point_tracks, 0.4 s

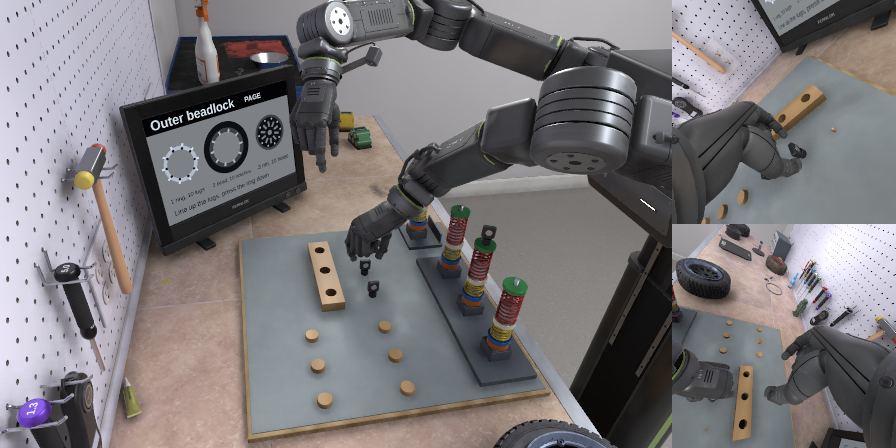R -12 -105 768, 14 85 51, -32 53 -78, 28, tips 13 11 104, 13 68 105, 5 36 62, -8 34 55, -18 33 50. L 55 56 884, -5 82 57, 98 -7 19, 21, tips 13 -16 104, 13 -63 105, 6 -36 62, -8 -34 55, -18 -34 49. Base. Camera 601, 3 -82 -57
0: (315.2, 80.8, 0.706)
1: (332.4, 150.3, 0.787)
2: (322.1, 163.2, 0.749)
3: (0.013, 0.011, 0.104)
4: (0.013, 0.068, 0.105)
5: (0.005, 0.036, 0.062)
6: (-0.008, 0.034, 0.055)
7: (-0.018, 0.033, 0.050)
10: (371.6, 197.8, 0.816)
11: (376.2, 253.1, 0.888)
12: (354.5, 254.9, 0.880)
13: (0.013, -0.016, 0.104)
14: (0.013, -0.063, 0.105)
15: (0.006, -0.036, 0.062)
16: (-0.008, -0.034, 0.055)
17: (-0.018, -0.034, 0.049)
base: (0.000, 0.000, 0.000)

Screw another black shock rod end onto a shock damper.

0: (315.0, 80.8, 0.706)
1: (332.2, 150.2, 0.787)
2: (321.9, 163.1, 0.749)
3: (0.012, 0.010, 0.104)
4: (0.013, 0.067, 0.105)
7: (-0.017, 0.033, 0.050)
10: (371.1, 204.4, 0.823)
11: (373.9, 258.9, 0.895)
12: (356.1, 260.4, 0.888)
13: (0.013, -0.021, 0.104)
14: (0.013, -0.059, 0.105)
17: (-0.017, -0.033, 0.050)
